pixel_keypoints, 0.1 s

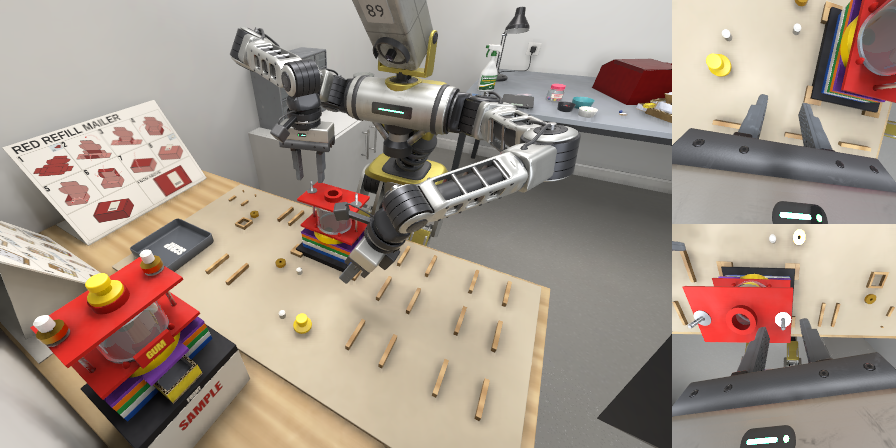R -59 -112 726, 3 78 62, -96 -16 25, 41. L 33 91 644, -37 55 75, 52 -55 66, 42. Base. Camera 1398, -3 -78 -62

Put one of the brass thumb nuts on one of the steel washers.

R461323477481405477453401481 L517514553501545544487572547 B500500500
